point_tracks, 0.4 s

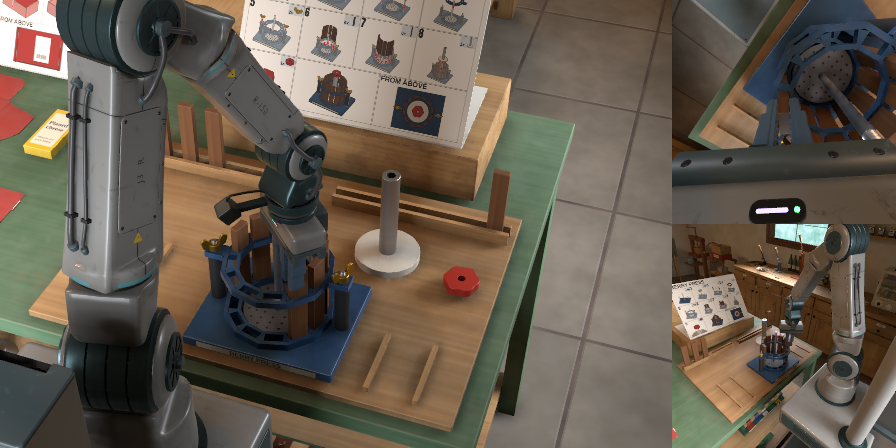R -59 71 1471, -2 75 66, -44 -60 67, 11. Base. Camera 1186, 1 -75 -66
0: (291.1, 208.7, 1.391)
1: (296.7, 282.5, 1.461)
2: (287.4, 268.2, 1.481)
base: (0.000, 0.000, 0.000)

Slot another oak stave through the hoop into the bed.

0: (291.1, 214.6, 1.398)
1: (295.2, 285.3, 1.471)
2: (289.1, 275.9, 1.484)
